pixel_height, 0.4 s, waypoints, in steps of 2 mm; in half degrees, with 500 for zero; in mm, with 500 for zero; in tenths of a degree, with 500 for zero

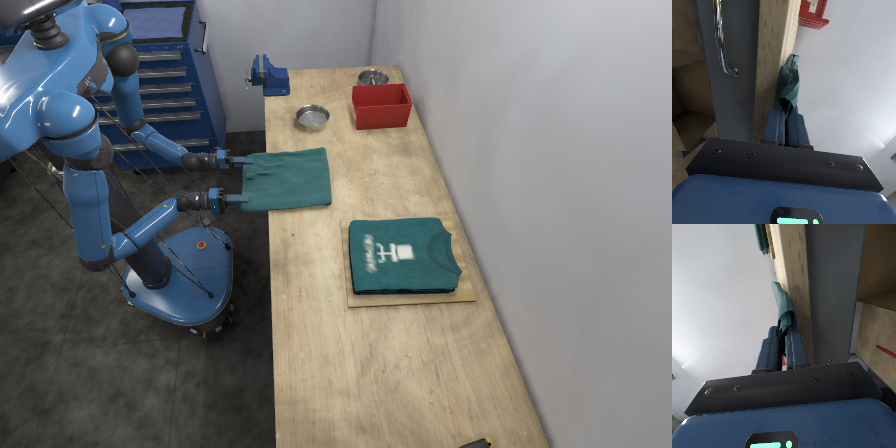R -306 1089 881, 99 9 11, -9 100 -1, 12. L -314 1090 1079, 99 10 12, 10 -100 1, 8. Base. Camera 1991, 2 81 58, 100 -3 0

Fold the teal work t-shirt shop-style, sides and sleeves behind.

R245200449500500500488 L249162450500500500496 B500500500
